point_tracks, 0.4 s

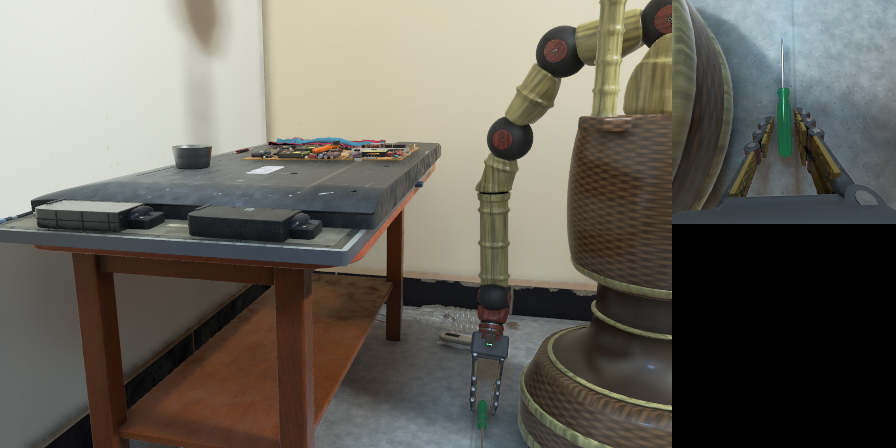R 371 456 1477, -16 96 -24, -97 -11 22, 33. Camera 806, -1 -98 -22
0: (487.3, 356.2, 1.506)
1: (493.3, 406.4, 1.471)
2: (471.8, 402.6, 1.483)

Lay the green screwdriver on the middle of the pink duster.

0: (487.2, 357.3, 1.506)
1: (488.3, 406.7, 1.473)
2: (475.8, 404.4, 1.480)
